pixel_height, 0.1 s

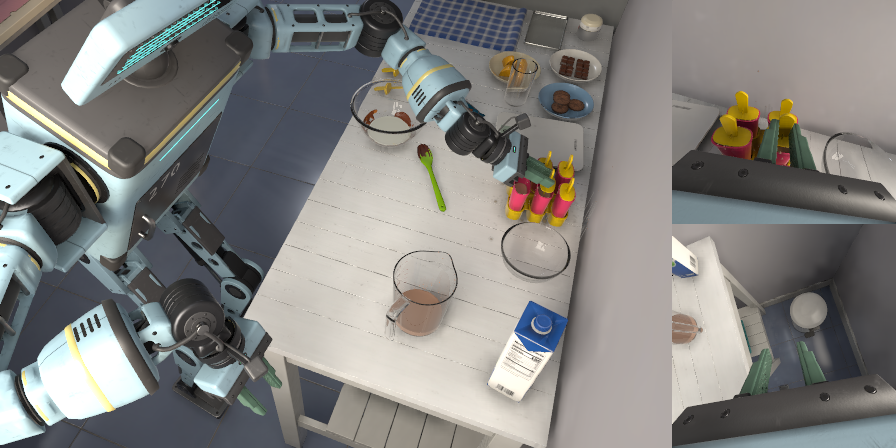R -114 857 330, 39 90 -18, -45 1 -89, 36. L 450 931 837, 88 43 -22, -25 4 -97, 15. Base. Camera 1057, -1 79 61, 100 1 0

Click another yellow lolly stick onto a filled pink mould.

R265393200 L545181112500500500485 B500500500
